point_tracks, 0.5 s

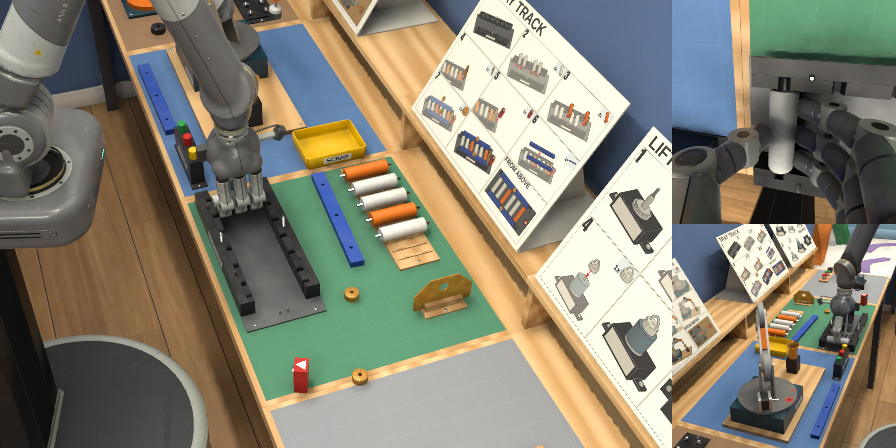R -193 -58 1812, -6 60 80, 35 76 -55, 21, tips 0 -24 175, 30 20 178, 0 20 178, -30 20 178. Base. Camera 1238, 1 -73 -68
0: (231.3, 150.9, 1.717)
1: (230.1, 184.8, 1.824)
2: (236.4, 200.7, 1.801)
3: (0.000, -0.024, 0.175)
4: (0.030, 0.020, 0.178)
5: (0.000, 0.020, 0.178)
6: (-0.030, 0.020, 0.178)
base: (0.000, 0.000, 0.000)

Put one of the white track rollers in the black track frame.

0: (239.2, 139.6, 1.696)
1: (238.2, 174.6, 1.803)
2: (245.2, 191.5, 1.778)
3: (0.000, -0.025, 0.175)
4: (0.030, 0.021, 0.178)
5: (0.000, 0.021, 0.178)
6: (-0.030, 0.022, 0.178)
